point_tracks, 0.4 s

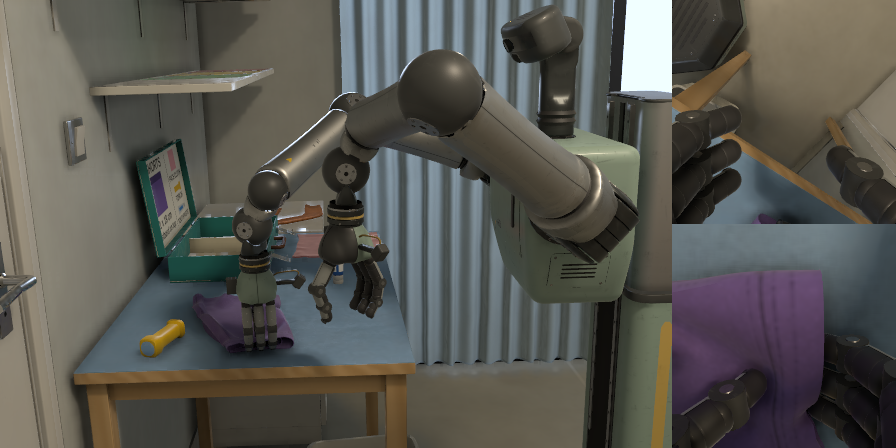R -151 227 1402, 3 96 27, 17 26 -95, 24, tips 0 -20 144, 23 22 146, 0 22 146, -23 22 146. L 15 141 1177, 0 97 24, -82 14 -56, 54, tips 0 37 145, 23 -35 147, 0 -35 147, -23 -35 147. Base. Camera 1352, -3 -97 -24
0: (255.1, 280.5, 1.370)
1: (258.2, 332.7, 1.423)
2: (259.6, 341.9, 1.382)
3: (0.000, -0.020, 0.144)
4: (0.023, 0.022, 0.146)
5: (0.000, 0.022, 0.146)
6: (-0.023, 0.022, 0.146)
10: (344.5, 237.9, 1.148)
11: (325.6, 311.8, 1.157)
12: (361.8, 302.9, 1.198)
13: (0.000, 0.037, 0.145)
14: (0.023, -0.035, 0.147)
15: (0.000, -0.035, 0.147)
16: (-0.023, -0.035, 0.147)
base: (0.000, 0.000, 0.000)

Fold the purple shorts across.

0: (254.8, 281.5, 1.374)
1: (258.4, 336.0, 1.416)
2: (259.1, 340.2, 1.397)
3: (0.000, 0.009, 0.129)
4: (0.023, 0.003, 0.140)
5: (0.000, 0.003, 0.140)
6: (-0.023, 0.002, 0.140)
10: (344.1, 237.9, 1.149)
11: (325.5, 311.8, 1.157)
12: (361.3, 302.9, 1.198)
13: (0.000, 0.036, 0.145)
